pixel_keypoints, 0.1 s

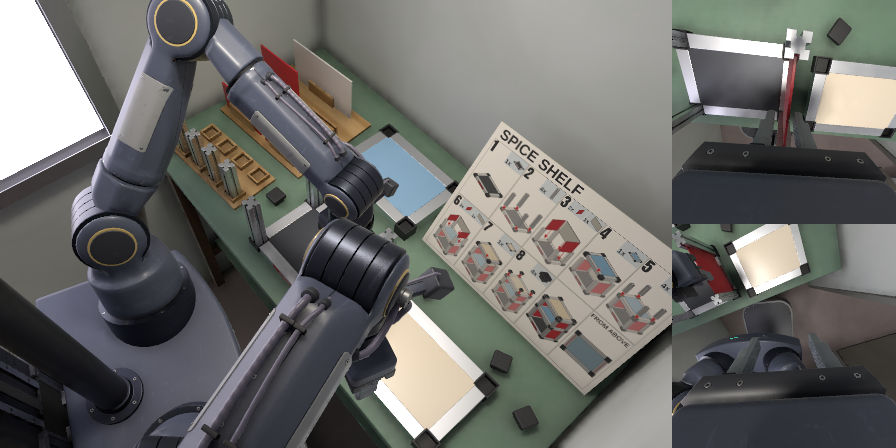R 15 157 610, 0 54 84, 40 77 -49, 70. L 23 70 923, 0 53 85, 65 64 -41, 26. Base. Camera 1746, 0 -53 -85

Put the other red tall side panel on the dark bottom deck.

R515641500496649500528752500 L509468494517538496499513494 B500500500
